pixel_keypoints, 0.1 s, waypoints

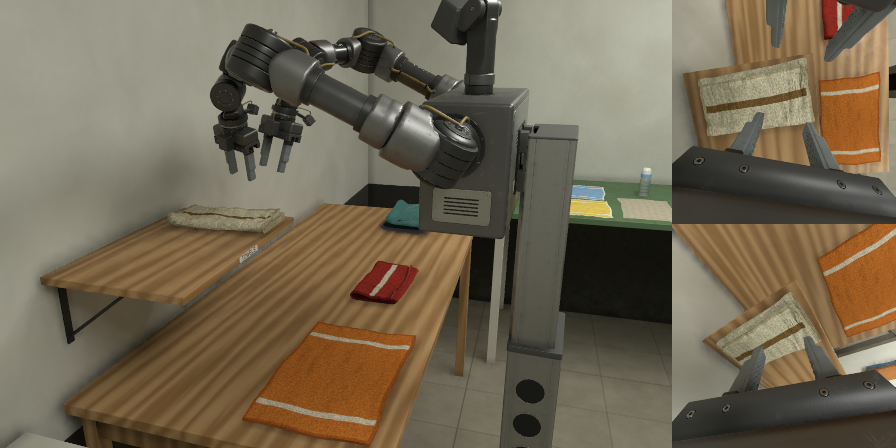R -166 -156 1515, -24 95 20, 77 31 -56, 55. L -233 -130 1438, 6 83 56, 78 31 -55, 55. Base. Camera 765, -2 -95 -31

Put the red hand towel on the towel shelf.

R446343501426405501446416501 L398355501416427501396415501 B500500427
